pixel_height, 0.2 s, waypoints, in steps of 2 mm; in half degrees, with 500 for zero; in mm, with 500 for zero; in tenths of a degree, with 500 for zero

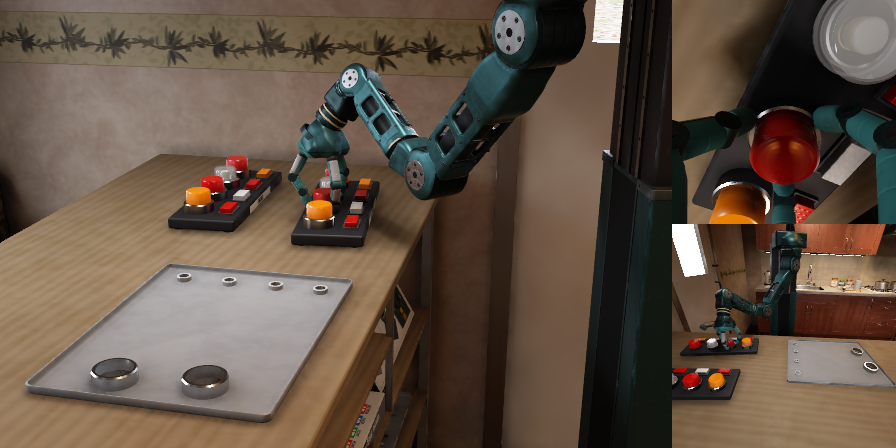R -26 516 1721, 0 100 -1, 99 0 -14, 53, tips 0 -33 151, 30 17 151, -32 18 152. Base. Camera 1405, 0 31 95, 100 1 0

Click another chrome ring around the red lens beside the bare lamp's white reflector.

R323199444500500501501t500500500i501500500m499501500 B500500500
